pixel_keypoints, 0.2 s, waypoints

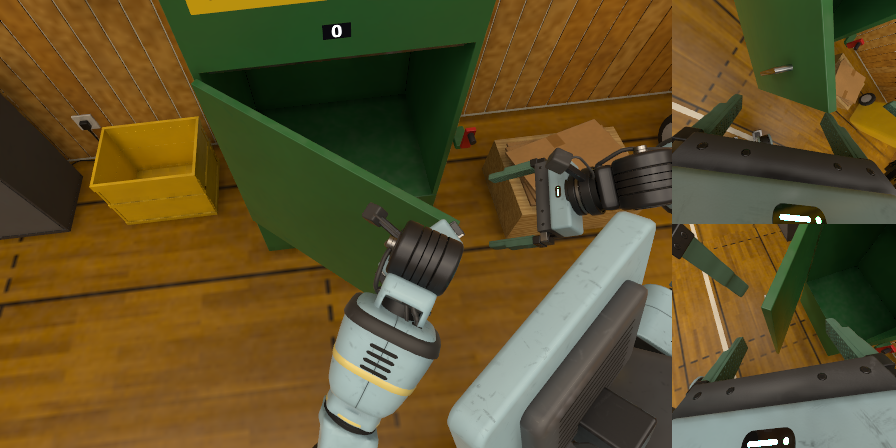R 273 -23 701, -65 16 74, 11 -95 30, 110. L 135 48 687, 16 4 99, 81 -57 -10, 110. Camera 1567, -5 -48 -88

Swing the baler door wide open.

R741455516666531517667428520 L611512511640477503568527515
